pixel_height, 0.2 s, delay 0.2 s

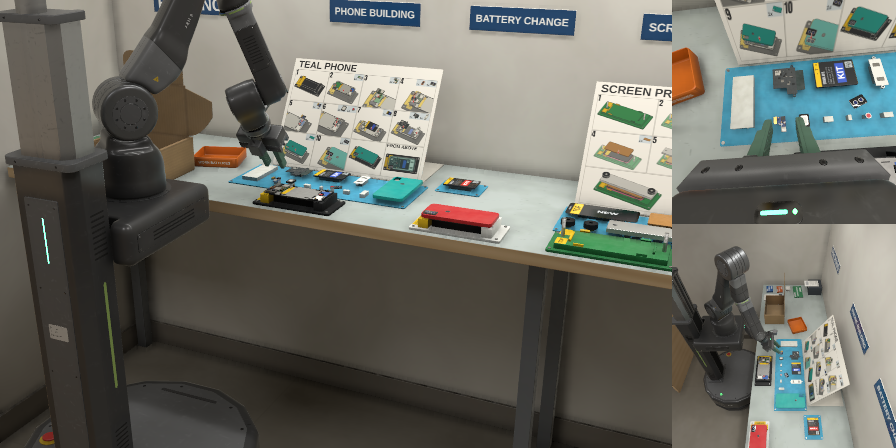R -153 583 1940, 25 81 54, 91 0 -42, 33. Camera 646, 0 36 93, 100 0 0

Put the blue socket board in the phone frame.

R275165043499500500500
